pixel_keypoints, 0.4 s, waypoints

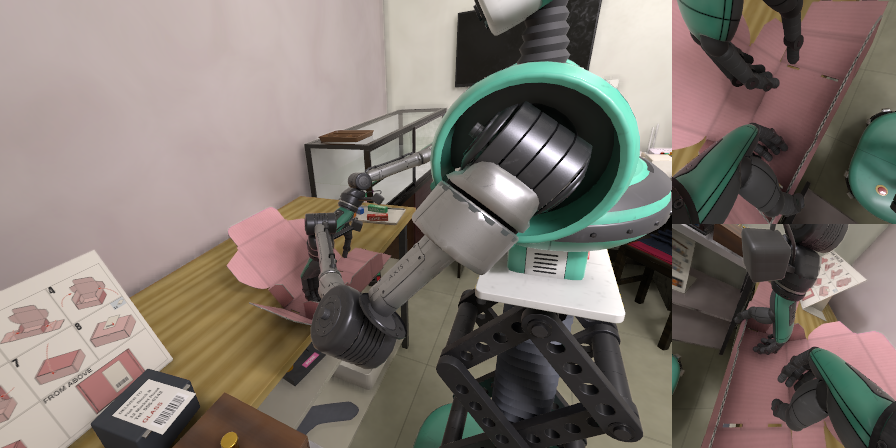R 10 93 955, 11 92 38, -82 30 -49, 25, tips 15 29 123, 21 68 125, 4 70 125, -12 70 122, -27 73 109. L -11 197 853, 28 96 -2, 41 -14 -90, 65, tips 15 -4 124, 21 -83 126, 4 -86 125, -13 -82 122, -27 -84 109. Base. Camera 563, -10 -90 -41

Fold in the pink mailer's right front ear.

R507478506519532503502540507t500494501i500503500m500501500l500501500 L483555502503623500490621492t500498500i500497500m500501500r500500500l500500500 B500500500
